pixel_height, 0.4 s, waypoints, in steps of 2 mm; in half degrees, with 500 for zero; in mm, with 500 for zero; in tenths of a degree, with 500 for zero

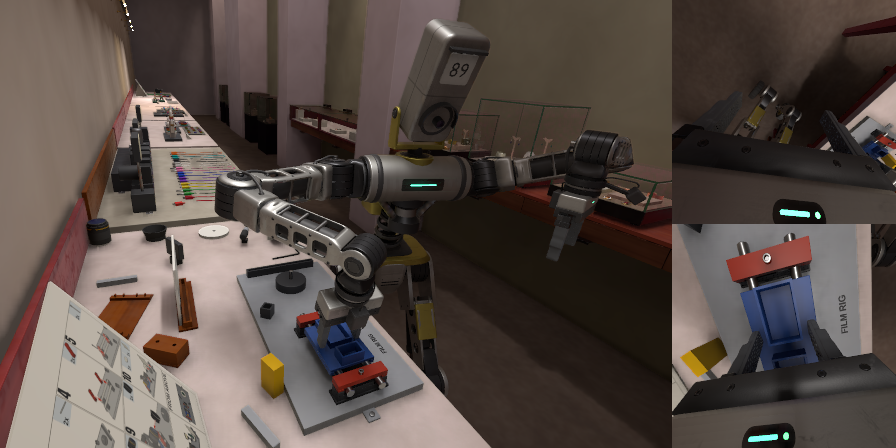R 38 466 563, -12 96 24, 90 0 44, 63. L 502 301 685, 0 100 0, -72 0 -69, 110. Base. Camera 1354, 3 38 92, 100 -7 0

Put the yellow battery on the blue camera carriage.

R339321464498507499500 B500500500
